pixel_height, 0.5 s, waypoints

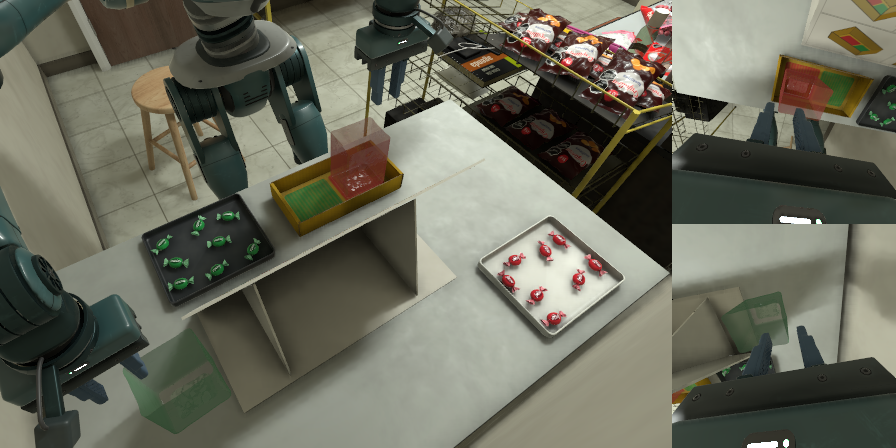R -243 484 131, 0 100 -1, -81 0 -59, 36. L 92 442 607, 1 100 0, -85 1 -52, 28. Base. Camera 652, 1 81 59, 100 -1 0

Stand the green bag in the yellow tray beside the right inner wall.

R145399082500496500500 L385092210 B500500500
